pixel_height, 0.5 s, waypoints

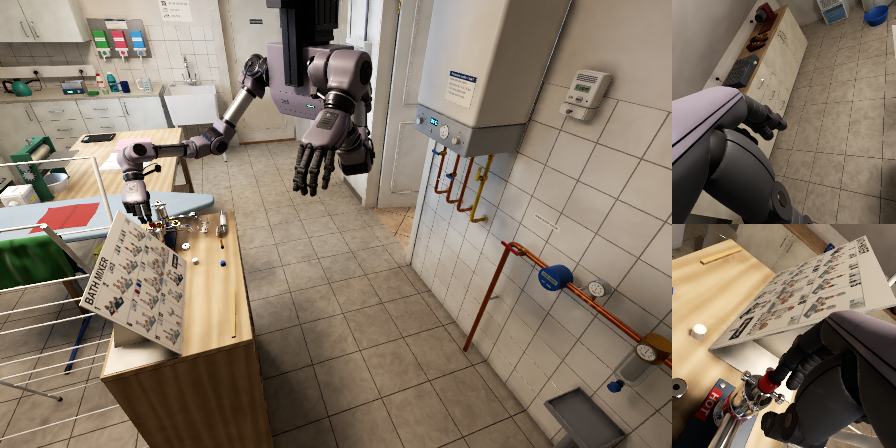R -684 666 992, 3 100 -2, 33 -3 -94, 30, tips 15 24 124, 22 69 125, 5 70 125, -11 40 66, -27 38 59. L -33 301 617, 0 100 0, 51 0 86, 96, tips 15 12 123, 26 -105 124, 5 -106 125, -16 -106 122, -40 -102 103. Base. Camera 831, 1 57 82, 100 -3 0

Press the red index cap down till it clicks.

R151219147501500500501t500500500i500502501m500500500r500500500l500500500 L316176530t500500500
